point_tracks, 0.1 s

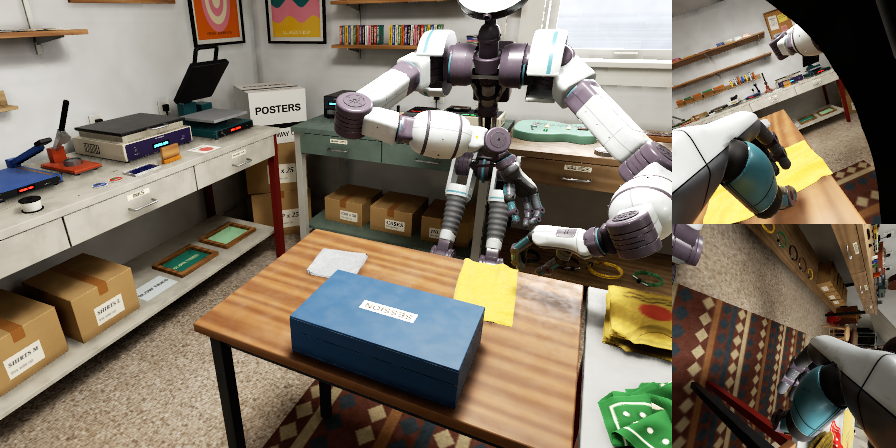R 566 -13 1384, -7 94 -32, 92 19 35, 25, tips 21 35 153, 30 81 155, 6 81 154. L 494 103 1144, -15 67 73, 84 47 -26, 26, tips 22 -35 153, 30 -81 154, 6 -81 154. Base. Camera 1456, -2 -91 -42
0: (519.1, 182.5, 1.422)
1: (515.5, 217.3, 1.376)
2: (527.0, 220.1, 1.391)
3: (0.021, 0.035, 0.153)
4: (0.030, 0.081, 0.155)
5: (0.006, 0.081, 0.154)
10: (555.3, 232.7, 1.057)
11: (540.1, 268.5, 1.138)
12: (522.7, 259.5, 1.150)
13: (0.022, -0.035, 0.153)
14: (0.030, -0.081, 0.154)
15: (0.006, -0.081, 0.154)
base: (0.000, 0.000, 0.000)

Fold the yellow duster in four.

0: (518.4, 182.4, 1.422)
1: (513.6, 217.1, 1.376)
2: (527.4, 220.2, 1.393)
3: (0.021, 0.031, 0.153)
4: (0.030, 0.086, 0.155)
5: (0.006, 0.086, 0.154)
10: (554.7, 232.1, 1.058)
11: (541.3, 269.0, 1.138)
12: (520.3, 258.3, 1.152)
13: (0.022, -0.029, 0.153)
14: (0.030, -0.087, 0.154)
15: (0.006, -0.087, 0.154)
